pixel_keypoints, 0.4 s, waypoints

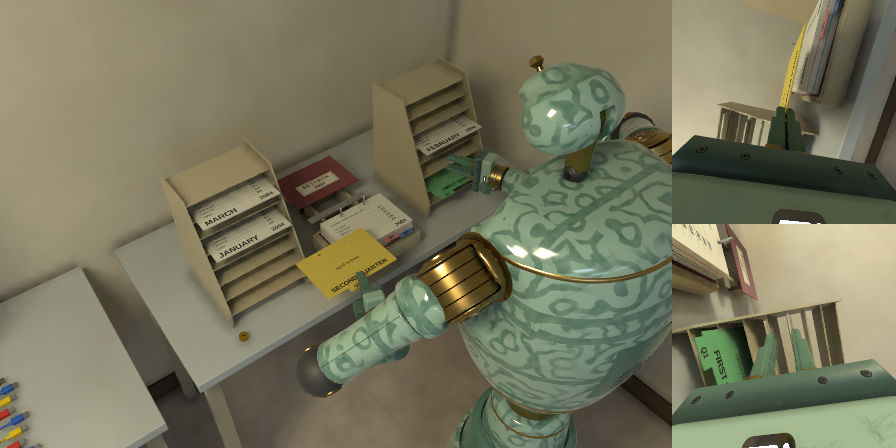R 321 -170 1692, -83 -34 45, -7 -73 -68, 22. L 61 132 1504, -27 -65 71, 7 72 69, 1. Base. Camera 2041, -6 -73 -69

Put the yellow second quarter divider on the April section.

R667405516626395515627377516 L560578525544533523544526527 B500500500
